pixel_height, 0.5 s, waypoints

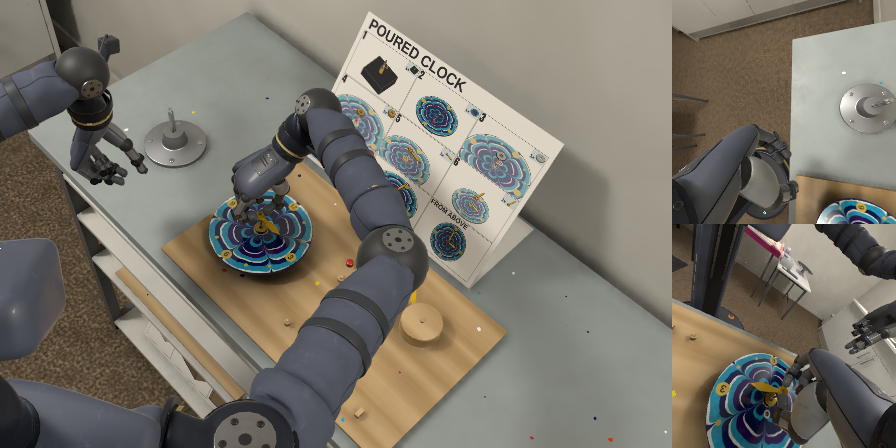R -65 1035 774, -3 100 -2, -88 -4 -47, 3, tips 18 34 106, 19 59 108, 6 45 63, -10 42 56, -22 42 51. L -277 966 806, 57 82 -8, 81 -58 -11, 32, tips 15 -23 124, 24 -70 125, 6 -70 125, -10 -41 66, -22 -39 60. Base. Camera 1112, 5 80 59, 100 -6 0

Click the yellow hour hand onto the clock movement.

R258217070501497499497t500504498i501495498m500500500r500500500l500500500 L128170147500500500499t500500500i500500500m500500500r500500499l501500499 B500500500
